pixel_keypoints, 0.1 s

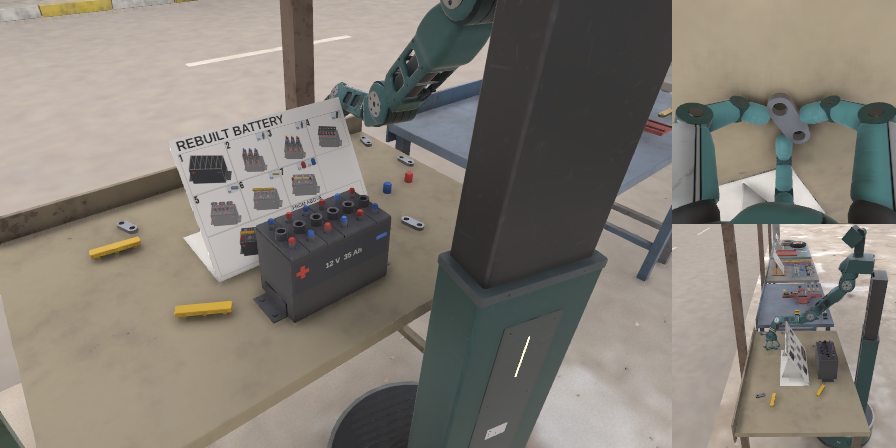R -44 -148 1373, 0 83 56, 95 18 -26, 33, tips 0 -25 136, 23 13 137, -20 12 137. Base. Camera 664, 1 -82 -57

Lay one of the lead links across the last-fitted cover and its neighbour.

R483367501478422499490425502t500501498i494496497m505497497 B500500500
